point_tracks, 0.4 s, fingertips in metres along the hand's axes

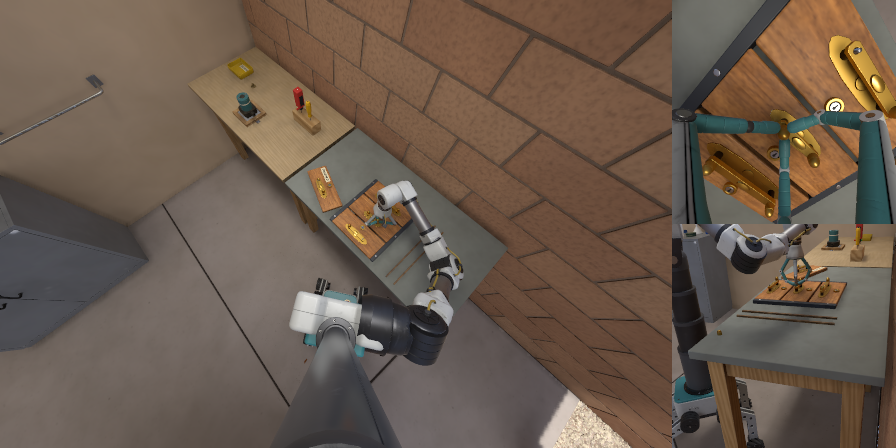R 215 -7 1178, 0 36 93, -87 -46 18, 12, tips 0 -12 167, 11 6 167, -11 7 166. Base. Camera 1125, 0 -36 -93
0: (380.1, 212.4, 1.066)
1: (378.7, 223.1, 1.175)
2: (373.1, 220.3, 1.181)
3 thumb: (0.000, -0.012, 0.167)
4 index: (0.011, 0.006, 0.167)
5 middle: (-0.011, 0.007, 0.166)
base: (0.000, 0.000, 0.000)

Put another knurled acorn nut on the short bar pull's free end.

0: (380.2, 212.2, 1.066)
1: (379.6, 220.5, 1.180)
2: (372.5, 222.5, 1.176)
3 thumb: (0.000, -0.017, 0.167)
4 index: (0.013, 0.007, 0.167)
5 middle: (-0.015, 0.008, 0.167)
